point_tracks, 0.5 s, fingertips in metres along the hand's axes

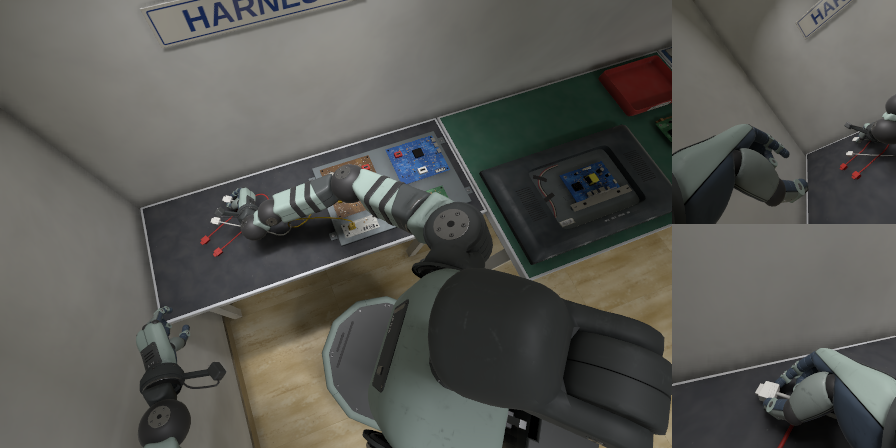R -326 -76 1060, -73 3 68, 31 -88 37, 9, tips 12 23 105, 13 52 106, 6 37 55, -8 34 50. L -310 188 664, -4 -17 98, 62 77 16, 21, tips 13 -16 104, 13 -63 105, 5 -37 62, -8 -34 55. Base. Camera 985, 1 -35 -94
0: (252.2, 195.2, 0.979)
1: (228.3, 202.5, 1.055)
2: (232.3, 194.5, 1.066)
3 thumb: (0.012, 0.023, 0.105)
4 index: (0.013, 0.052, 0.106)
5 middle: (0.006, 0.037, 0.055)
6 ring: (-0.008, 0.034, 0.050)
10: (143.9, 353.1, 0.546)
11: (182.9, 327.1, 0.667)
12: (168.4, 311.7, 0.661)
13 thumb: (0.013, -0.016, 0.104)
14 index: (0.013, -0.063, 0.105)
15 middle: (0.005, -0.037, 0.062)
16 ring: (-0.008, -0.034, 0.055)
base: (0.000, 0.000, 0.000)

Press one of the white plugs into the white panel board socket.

0: (253.1, 186.6, 0.919)
1: (228.4, 193.6, 0.997)
2: (231.2, 187.9, 1.004)
3 thumb: (0.013, 0.031, 0.103)
4 index: (0.014, 0.044, 0.104)
5 middle: (0.006, 0.037, 0.054)
6 ring: (-0.008, 0.035, 0.048)
10: (144.1, 353.1, 0.546)
11: (183.0, 327.1, 0.667)
12: (168.5, 311.8, 0.661)
15 middle: (0.005, -0.037, 0.063)
16 ring: (-0.008, -0.033, 0.056)
